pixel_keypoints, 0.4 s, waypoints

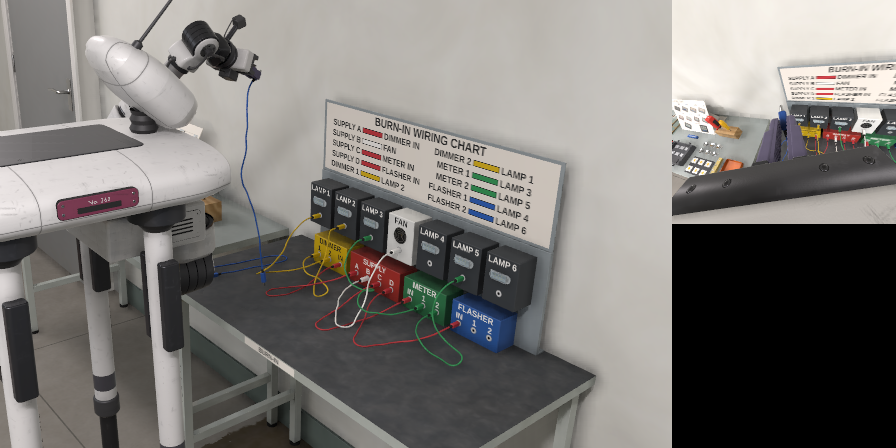R -204 -368 1837, 41 15 90, 88 20 -44, 10. Camera 922, 4 -93 -35

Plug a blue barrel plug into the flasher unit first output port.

R390250500414274499420276501
